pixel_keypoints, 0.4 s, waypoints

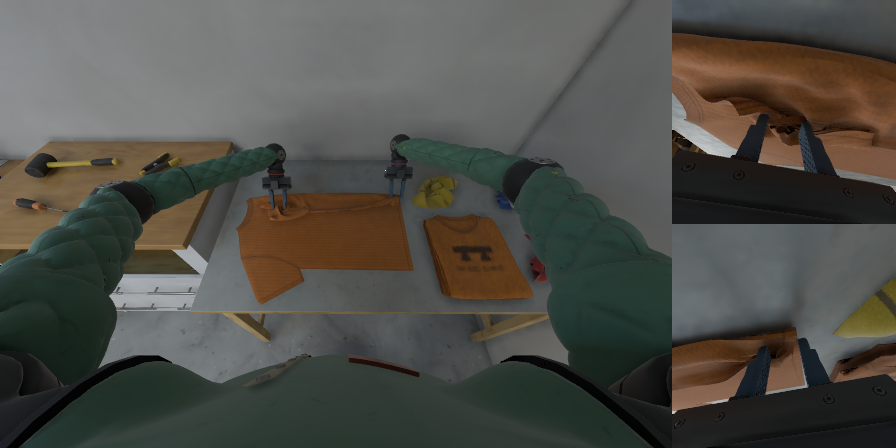R 270 -132 1002, 0 95 31, 100 0 -1, 36. L -245 -79 961, 0 95 31, 100 0 0, 39. Base. Head 0 53. Camera 1554, 0 -60 -80

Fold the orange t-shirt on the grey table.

R561414501554455501563455501 L440429500447471500437471500 B500500500 E500500
